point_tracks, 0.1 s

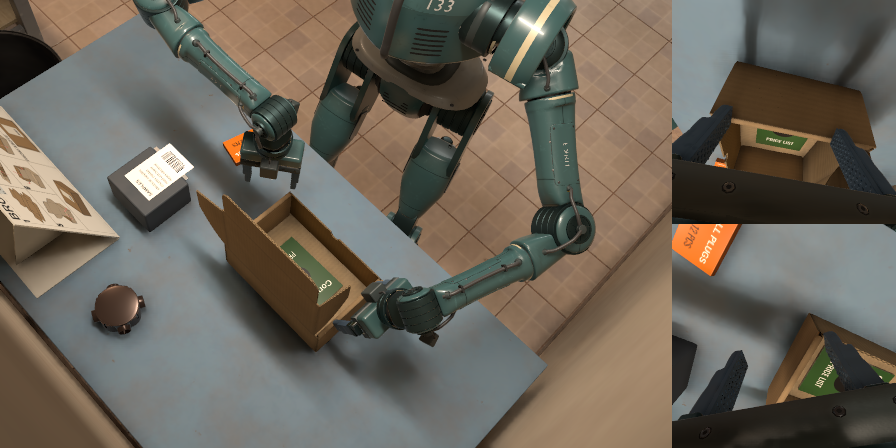R -126 -89 1414, -11 43 90, 99 17 4, 78. L 45 151 1347, -42 6 91, -71 60 -37, 100. Base. Camera 1359, 9 -44 -89
0: (271.8, 144.7, 1.307)
1: (245.1, 173.0, 1.413)
2: (295.0, 181.5, 1.416)
10: (391.3, 307.3, 1.239)
11: (336.8, 326.0, 1.325)
12: (381.7, 284.1, 1.370)
base: (0.000, 0.000, 0.000)

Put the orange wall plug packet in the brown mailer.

0: (258.3, 118.5, 1.345)
1: (237.5, 140.2, 1.459)
2: (279.3, 163.3, 1.446)
10: (390.6, 307.4, 1.244)
11: (336.5, 326.6, 1.330)
12: (381.2, 284.8, 1.375)
